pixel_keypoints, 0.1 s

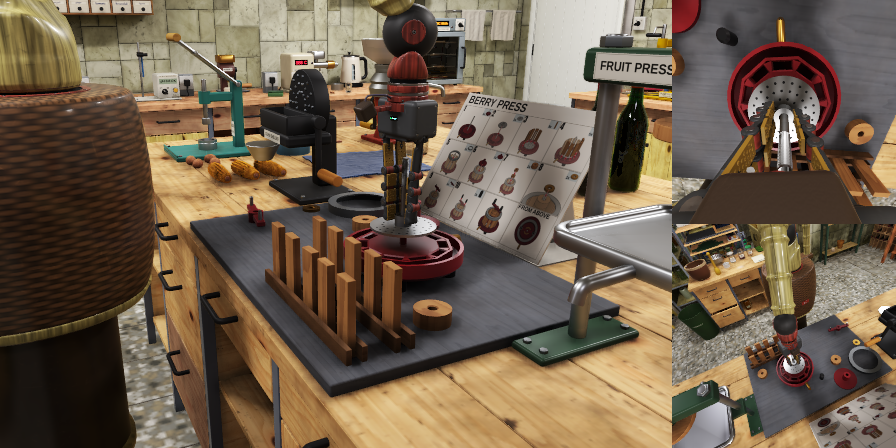R 111 -24 996, 0 95 30, 56 25 -79, 26. Base. Camera 1234, 0 -95 -31

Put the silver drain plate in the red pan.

R568390508561495497569499518 B500500500
